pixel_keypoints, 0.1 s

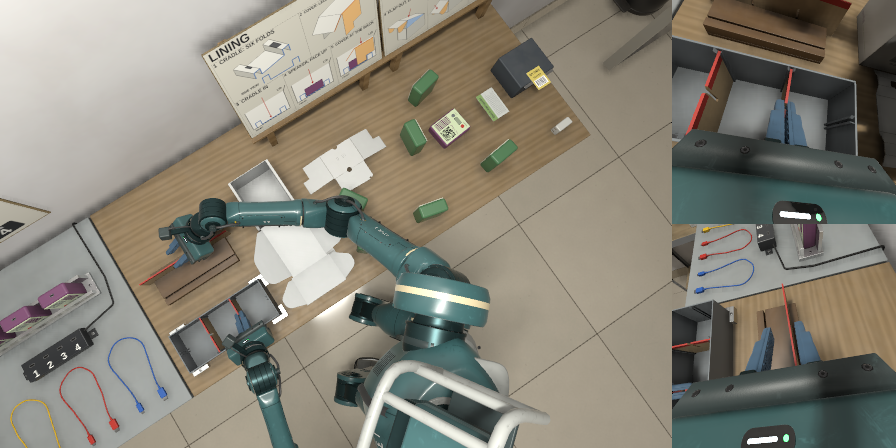R -411 85 1134, -63 51 59, -55 -82 13, 29. L -254 248 1180, -40 -51 76, 84 -54 8, 2. Base. Camera 1267, 0 -14 -99

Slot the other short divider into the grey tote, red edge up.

R360513500 L416686500410632500399643500 B500500500
